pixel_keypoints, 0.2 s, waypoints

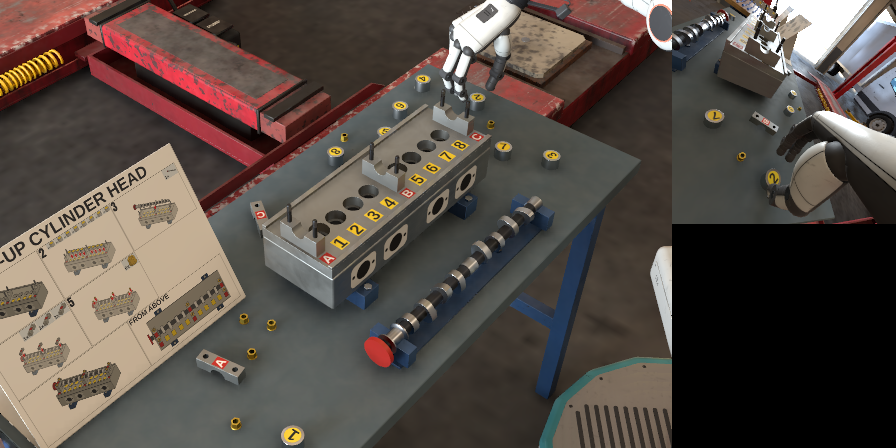R 301 -295 1952, -2 73 68, -91 28 -32, 52, tips 22 30 176, 34 103 178, 9 103 178, -14 57 94, -30 55 85. Base. Camera 1178, 0 -73 -68

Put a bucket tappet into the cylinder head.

R647228504653294503627305504t500503500i500497500m500497500r500500499l500500500 B500500500
